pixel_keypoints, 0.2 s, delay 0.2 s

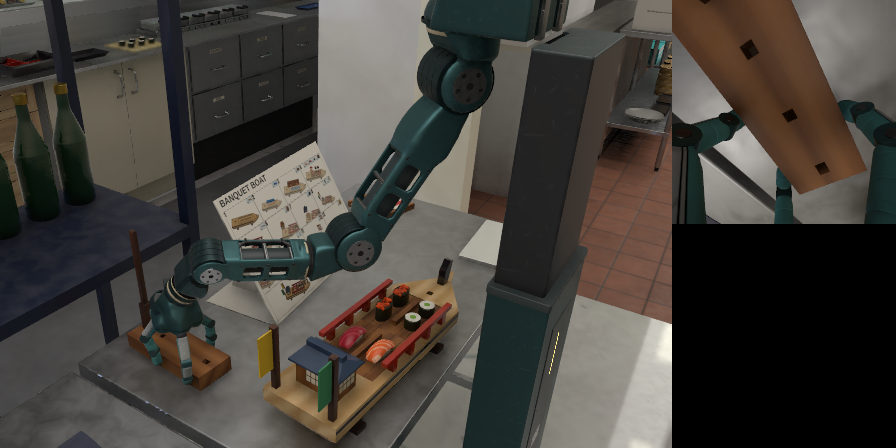R -295 264 1216, -2 89 46, 99 9 -12, 93, tips 0 -49 153, 58 33 152, -42 24 152. Base. Camera 831, 2 -89 -46

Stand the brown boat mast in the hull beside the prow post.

R340630498320706492371708504t500509499i472484498m516491497 B500500500
